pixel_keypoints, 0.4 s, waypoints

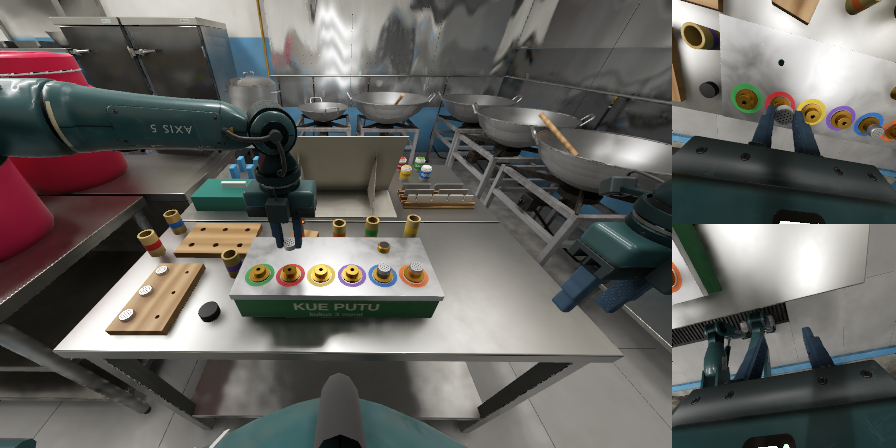R 344 106 307, 0 79 61, 100 1 -1, 50. L -91 33 435, -1 78 62, 100 1 0, 25. Base. Head 1 38. Camera 467, 0 -79 -62

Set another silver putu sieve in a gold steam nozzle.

R827514500723613500774614500 L501451470506534475495533475
